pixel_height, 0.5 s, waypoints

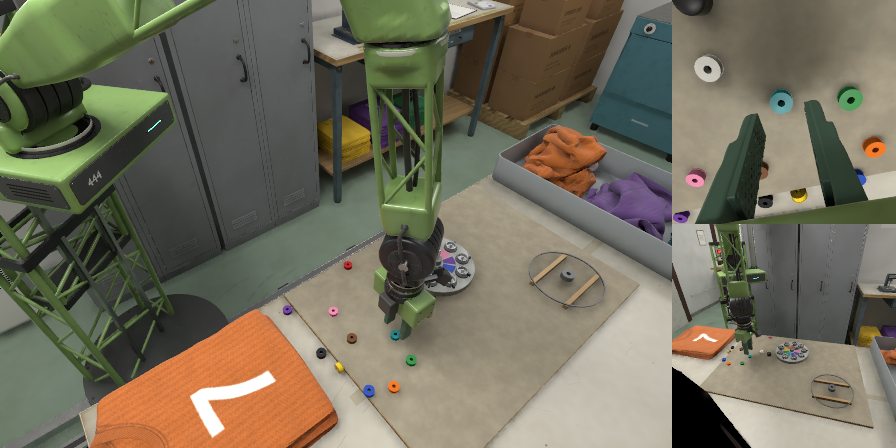R 116 696 440, 0 100 0, 59 0 -81, 33. Base. Camera 741, 0 68 73, 100 1 0

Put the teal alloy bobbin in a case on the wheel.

R394335013500500500500 B500500500
